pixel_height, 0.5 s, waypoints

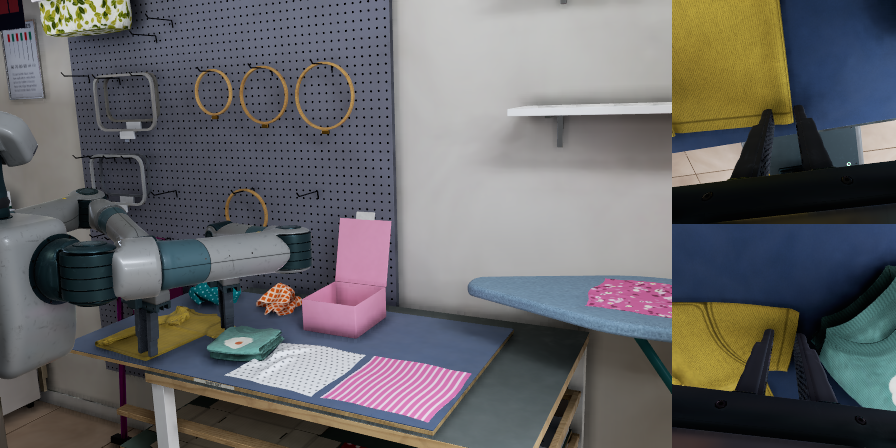R -325 619 1732, -2 100 5, 44 6 -89, 26. L -502 619 1578, -6 100 4, 83 7 -55, 26. Base. Camera 657, -1 20 98, 100 4 0

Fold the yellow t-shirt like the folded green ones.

R227327031501504501500 L147350033500500500500 B500500500
